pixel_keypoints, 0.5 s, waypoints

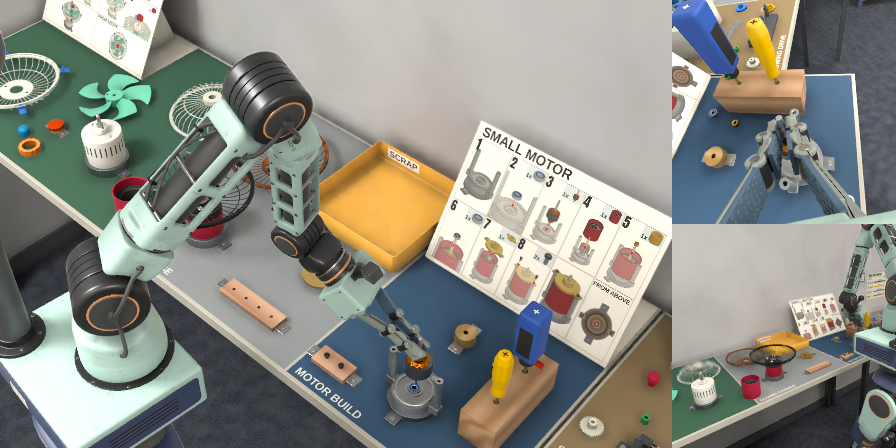R 132 203 1605, 69 68 24, -40 64 -66, 7. Base. Camera 1418, -1 -72 -70

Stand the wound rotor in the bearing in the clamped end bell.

R525619509575683508571697510 B500499500
